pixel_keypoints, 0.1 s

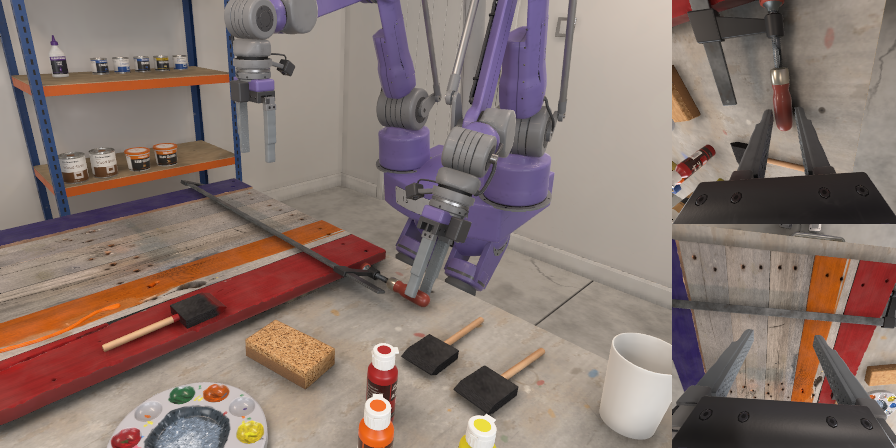R -154 -143 930, -2 92 40, 66 31 -68, 80. L 137 109 789, -31 94 12, 68 13 72, 29. Camera 434, 2 -92 -40

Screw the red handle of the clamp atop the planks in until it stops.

R418296500 L592496463591591498569605494
